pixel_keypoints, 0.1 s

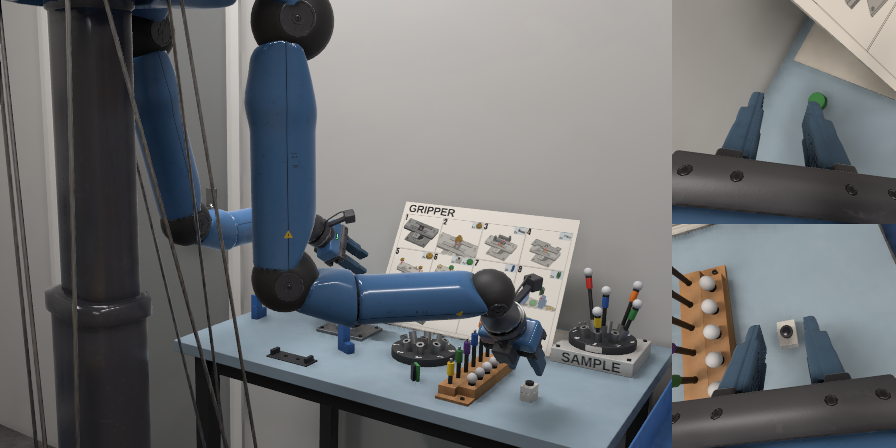R 331 241 1337, 42 60 68, 79 12 -60, 38. L 59 93 1870, 69 51 52, -10 77 -63, 39. Base. Camera 549, 1 -98 -18

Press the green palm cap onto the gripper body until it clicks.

L494531505530579500526558506 B500500500
